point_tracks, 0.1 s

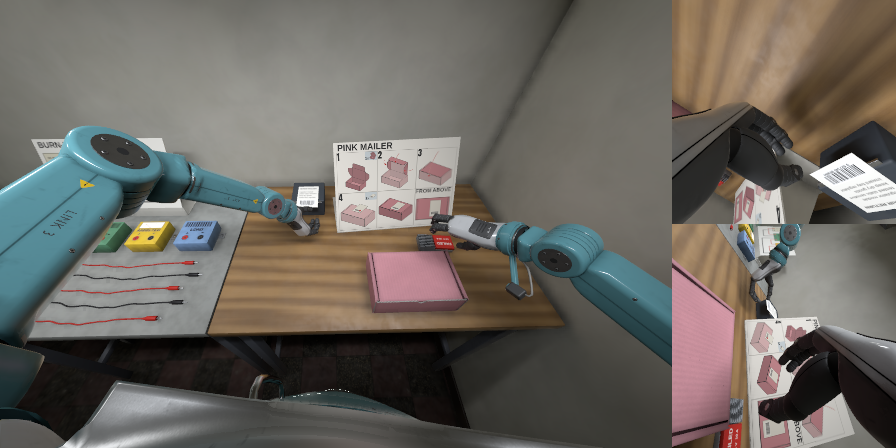R 280 32 560, 5 20 98, -80 -57 16, 55, tips 15 12 125, 21 82 125, 4 82 126. L -81 -28 746, 36 -37 86, -30 -91 -27, 26, tips 15 -27 124, 21 -67 125, 4 -68 125. Base. Head 6 48. Camera 1499, 0 -67 -74
0: (473.5, 227.2, 0.443)
1: (460.5, 244.7, 0.554)
2: (433.8, 227.1, 0.566)
3: (0.015, 0.012, 0.125)
4: (0.021, 0.082, 0.125)
5: (0.004, 0.082, 0.126)
10: (292.0, 229.0, 0.644)
11: (308.4, 208.3, 0.740)
12: (312.9, 221.0, 0.753)
13: (0.015, -0.027, 0.124)
14: (0.021, -0.067, 0.125)
15: (0.004, -0.068, 0.125)
base: (0.000, 0.000, 0.000)
head: (0.106, 0.839)

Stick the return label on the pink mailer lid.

0: (473.5, 227.2, 0.443)
1: (460.4, 244.7, 0.554)
2: (433.8, 227.1, 0.566)
3: (0.015, 0.011, 0.125)
4: (0.021, 0.083, 0.125)
10: (286.5, 227.1, 0.655)
11: (307.7, 207.2, 0.745)
12: (309.6, 220.0, 0.762)
head: (0.104, 0.840)
